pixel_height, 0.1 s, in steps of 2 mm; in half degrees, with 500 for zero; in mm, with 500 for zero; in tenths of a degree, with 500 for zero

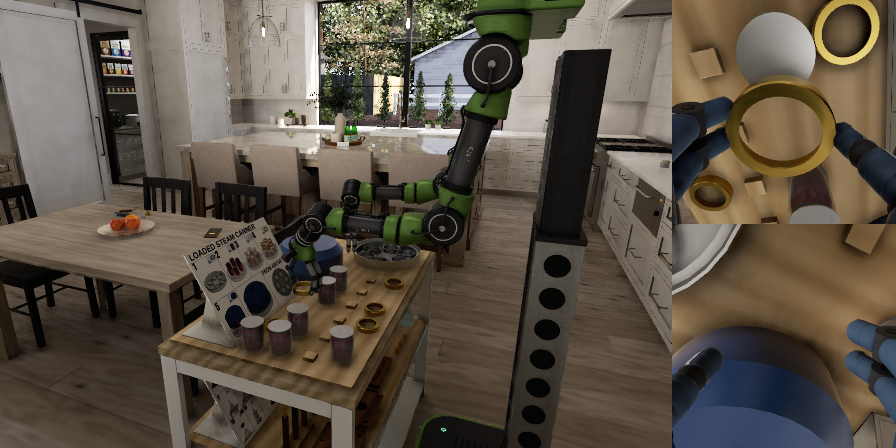R 55 577 1614, 1 100 -2, 9 -2 -100, 84, tips 0 -51 145, 12 50 147, -12 50 147. L -98 564 1202, 2 100 -1, -76 2 65, 64, tips 0 40 145, 12 -41 147, -12 -42 147. Base. Camera 1516, 0 29 96, 100 0 0

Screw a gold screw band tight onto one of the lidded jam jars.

R349243469500500500499t500500500i500500500m500500500 L298289476500483500485t500471493i500526495m500526495 B500500500
